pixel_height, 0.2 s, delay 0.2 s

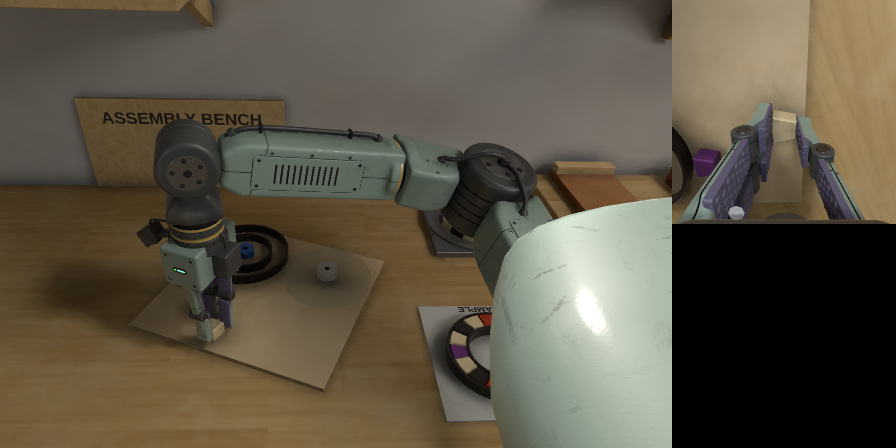R -154 501 487, 0 100 0, -36 0 -93, 21. Base. Camera 543, 2 57 82, 100 -3 0

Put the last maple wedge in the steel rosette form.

R237291069500553500495
